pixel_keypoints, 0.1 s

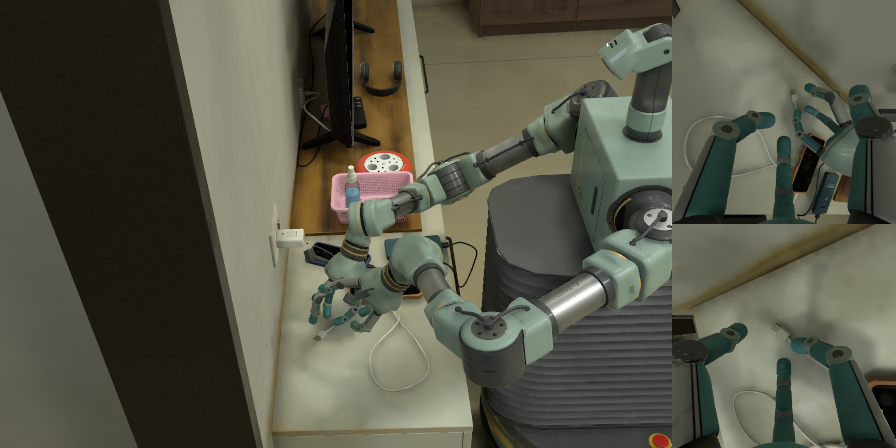R -13 204 1711, -32 91 26, 64 1 77, 44, tips 0 -54 147, 15 9 147, -16 9 147. L 41 185 1578, -45 52 72, -77 -63 -3, 68, tips 0 85 146, 18 -10 147, -18 -10 147. Base. Camera 1280, -7 -77 -63

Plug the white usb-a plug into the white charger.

R506572498482645503498641500t500500500i499500500m501500500 L548592500501612500536654500t500499500i500500500m500500500 B500500500
